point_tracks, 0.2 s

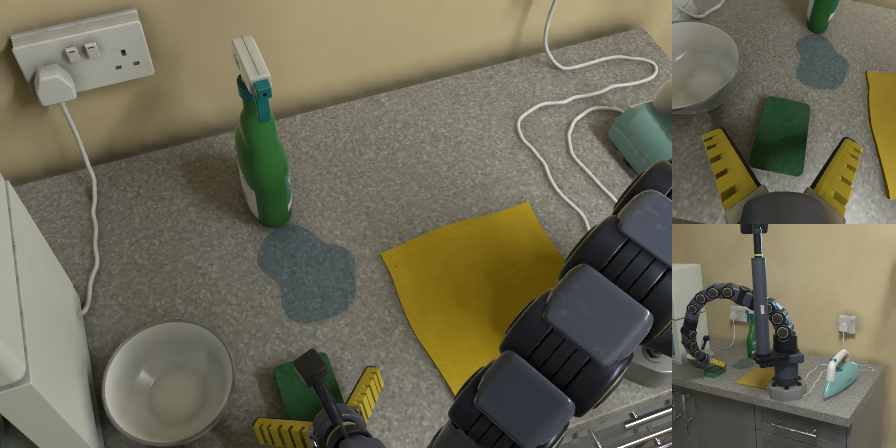R -21 188 773, -33 -21 92, 90 -37 24, 88. Camera 801, 0 -55 -83
0: (354.9, 455.0, 0.663)
1: (268.5, 419.9, 0.760)
2: (359.9, 377.1, 0.786)

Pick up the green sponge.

0: (349.2, 452.4, 0.684)
1: (269.5, 417.0, 0.782)
2: (351.1, 378.6, 0.806)
